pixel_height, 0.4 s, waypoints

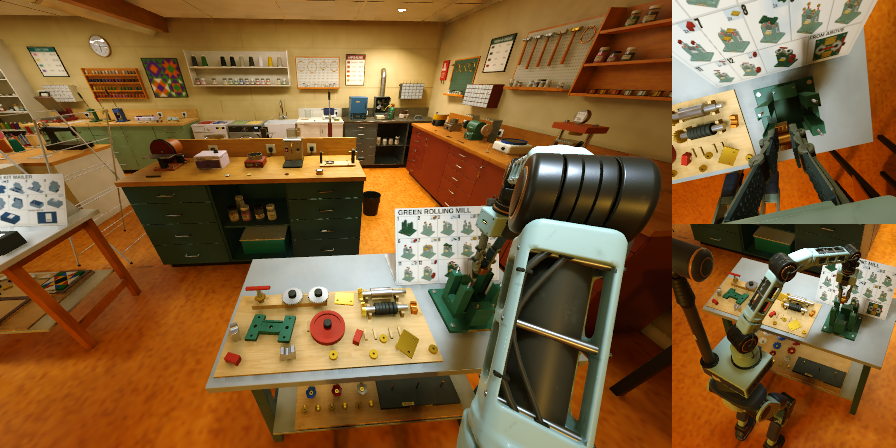R 436 461 503, 0 100 1, 100 0 9, 19. Base. Camera 679, 0 54 84, 100 0 0

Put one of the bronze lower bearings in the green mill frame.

R497263202500503500491 B499500500
